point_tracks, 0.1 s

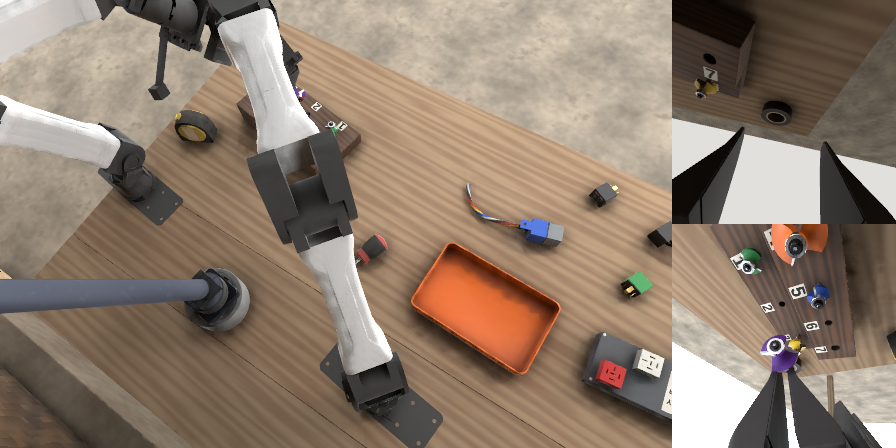R -80 -239 804, 6 -9 99, -79 61 10, 7. L -231 -317 867, 43 -9 90, -82 -46 34, 75. Camera 775, -10 -38 -92
0: (276.1, 68.4, 0.685)
1: (294.8, 80.5, 0.803)
2: (282.9, 90.4, 0.806)
10: (162.4, 36.2, 0.759)
11: (193.3, 45.1, 0.883)
12: (230.1, 62.2, 0.851)

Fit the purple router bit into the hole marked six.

0: (263.8, 72.7, 0.686)
1: (287.9, 80.4, 0.801)
2: (281.4, 91.6, 0.805)
